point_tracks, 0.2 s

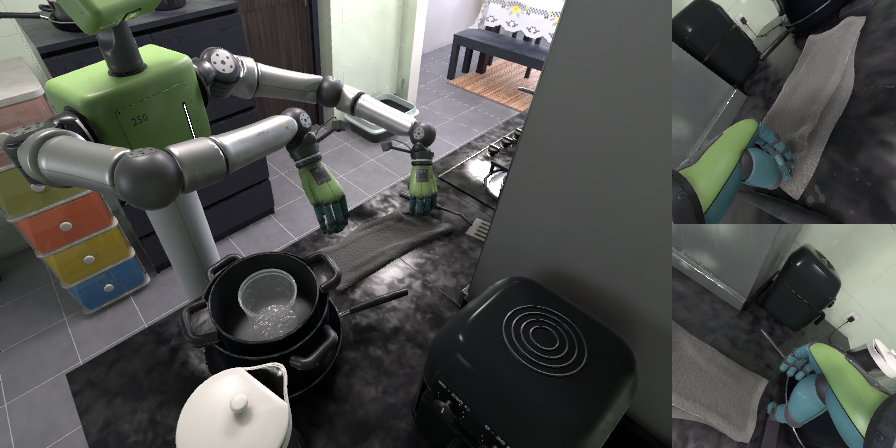R -10 -15 903, 3 72 69, 57 56 -61, 50, tips 15 15 124, 21 79 126, 4 79 125, -13 80 122, -28 82 109. L 231 -39 1168, 3 73 69, 5 -69 73, 4, tips 15 -36 125, 21 -55 126, 4 -55 125, -13 -55 121, -28 -53 109. Camera 1659, -3 -72 -69
0: (328.4, 174.6, 0.820)
1: (322.3, 208.7, 0.924)
2: (339.2, 225.1, 0.882)
3: (0.015, 0.015, 0.124)
4: (0.021, 0.079, 0.126)
5: (0.004, 0.079, 0.125)
6: (-0.013, 0.080, 0.122)
7: (-0.028, 0.082, 0.109)
10: (417.0, 177.3, 1.086)
11: (412.2, 207.2, 1.176)
12: (412.9, 212.4, 1.159)
13: (0.015, -0.036, 0.125)
14: (0.021, -0.055, 0.126)
15: (0.004, -0.055, 0.125)
16: (-0.013, -0.055, 0.121)
17: (-0.028, -0.053, 0.109)

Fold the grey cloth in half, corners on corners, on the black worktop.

0: (328.4, 174.7, 0.820)
1: (322.3, 208.7, 0.924)
2: (339.2, 225.2, 0.882)
4: (0.021, 0.080, 0.126)
7: (-0.027, 0.082, 0.109)
10: (417.1, 177.0, 1.086)
11: (412.3, 207.3, 1.175)
12: (412.9, 211.7, 1.161)
13: (0.015, -0.042, 0.125)
14: (0.021, -0.048, 0.125)
15: (0.004, -0.050, 0.125)
16: (-0.013, -0.051, 0.121)
17: (-0.027, -0.049, 0.109)
